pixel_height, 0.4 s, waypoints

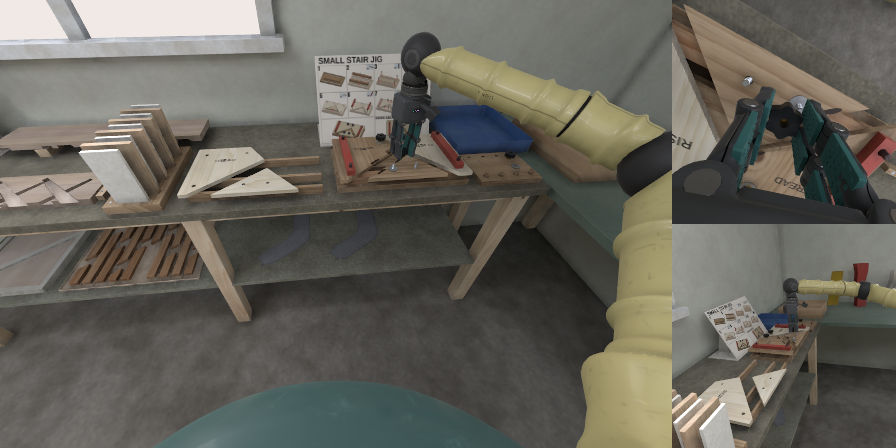R 191 387 695, 0 100 0, -95 0 -31, 30. Base. Head -2 45. Camera 495, 0 71 71, 100 0 0

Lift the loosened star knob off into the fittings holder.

R451139108500528499490 B500500500
